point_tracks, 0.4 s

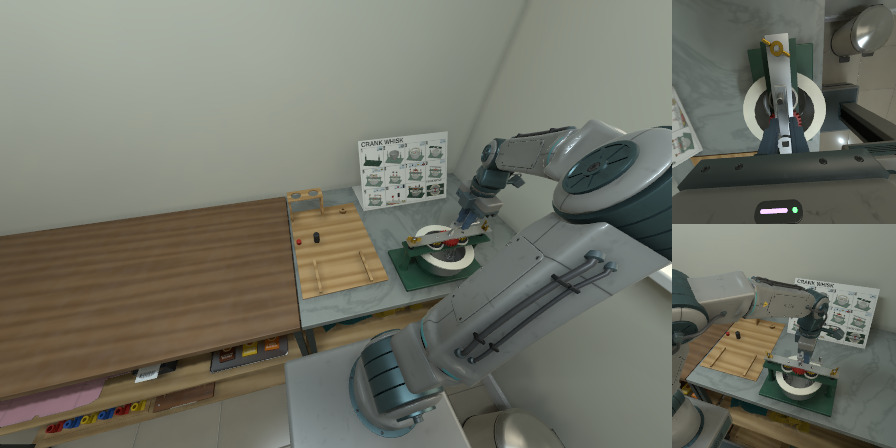R 386 -3 679, -1 69 72, 22 70 -68, 15. Base. Head -14 46. Camera 695, 0 -70 -72
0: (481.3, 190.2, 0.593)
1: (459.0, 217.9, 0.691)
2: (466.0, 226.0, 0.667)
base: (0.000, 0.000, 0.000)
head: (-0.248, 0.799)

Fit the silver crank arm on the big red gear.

0: (479.0, 192.5, 0.599)
1: (458.3, 220.6, 0.695)
2: (464.0, 227.1, 0.675)
